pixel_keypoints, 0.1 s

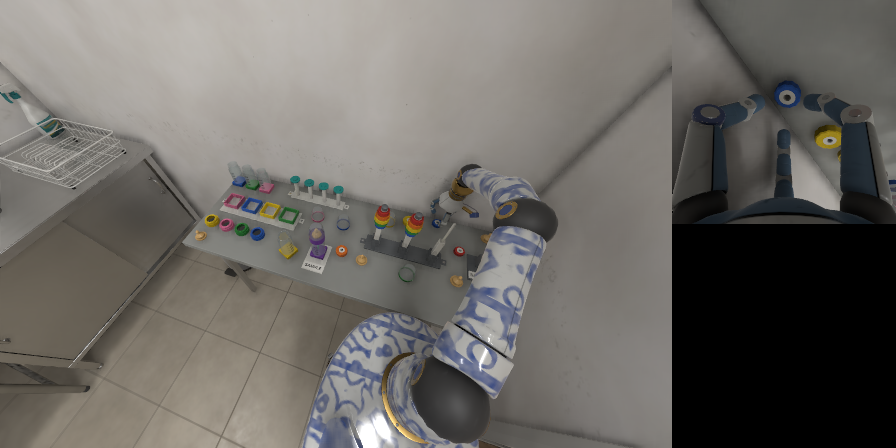R 438 -33 933, 4 48 88, -98 21 -7, 51, tips 0 -33 147, 29 17 146, -29 17 147. Base. Camera 1593, 0 -59 -80

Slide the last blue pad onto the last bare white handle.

R615462500612483500594489500t500500500i499500500m500500500
